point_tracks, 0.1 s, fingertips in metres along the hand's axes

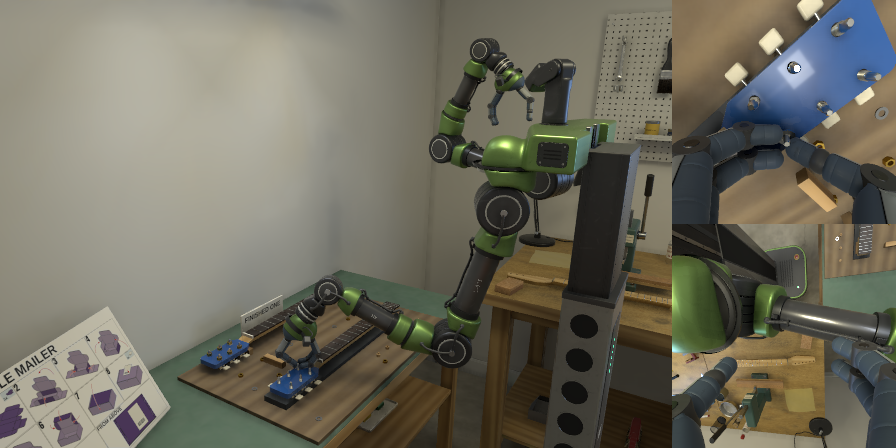R 555 -334 1669, 11 98 14, -82 1 58, 90, tips 0 -54 146, 12 53 147, -12 53 147. L -103 387 1432, -7 96 26, -98 -1 -21, 1, tips 0 10 130, 12 -10 130, -12 -7 130. Base. Camera 1672, 1 -96 -27
0: (508.2, 78.6, 1.653)
1: (528.5, 115.2, 1.638)
2: (493.5, 119.6, 1.701)
3 thumb: (0.000, -0.054, 0.146)
4 index: (0.012, 0.053, 0.147)
5 middle: (-0.012, 0.053, 0.147)
10: (299.3, 325.4, 1.401)
11: (293.2, 365.9, 1.430)
12: (301.1, 365.6, 1.435)
13 thumb: (0.000, 0.010, 0.130)
14 index: (0.012, -0.010, 0.130)
15 middle: (-0.012, -0.007, 0.130)
base: (0.000, 0.000, 0.000)

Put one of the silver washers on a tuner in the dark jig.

0: (508.2, 78.6, 1.653)
1: (528.5, 115.2, 1.638)
2: (493.4, 119.6, 1.701)
10: (299.3, 326.6, 1.402)
11: (293.4, 367.1, 1.431)
12: (300.7, 366.8, 1.435)
13 thumb: (0.000, 0.007, 0.128)
14 index: (0.012, -0.006, 0.129)
